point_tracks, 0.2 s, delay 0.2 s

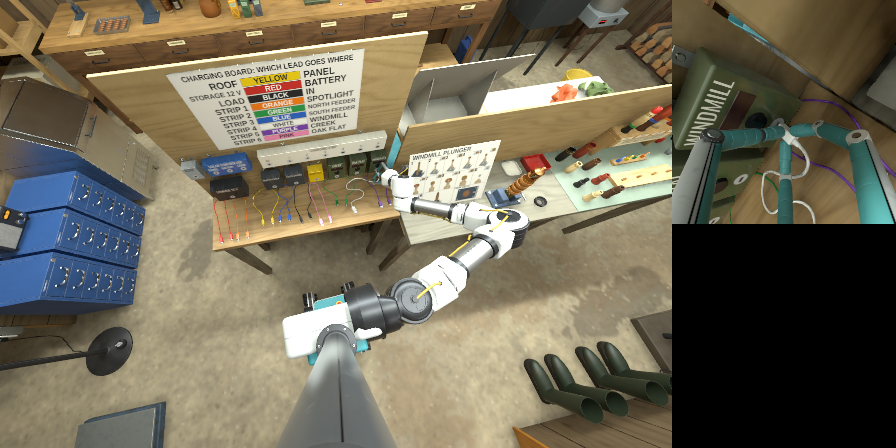R 217 -265 1151, -17 -39 90, 17 89 42, 8, tips 0 -5 197, 9 9 198, -10 8 198. Base. Camera 1048, -1 -38 -93
0: (385.8, 176.2, 1.042)
1: (376.9, 168.7, 1.145)
2: (377.4, 174.1, 1.156)
3: (0.000, -0.005, 0.197)
4: (0.009, 0.009, 0.198)
5: (-0.010, 0.008, 0.198)
base: (0.000, 0.000, 0.000)

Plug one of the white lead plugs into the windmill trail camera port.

0: (385.7, 174.9, 1.041)
1: (376.6, 165.8, 1.140)
2: (377.4, 174.4, 1.159)
3: (0.000, 0.001, 0.194)
4: (-0.027, -0.006, 0.179)
5: (0.028, -0.006, 0.179)
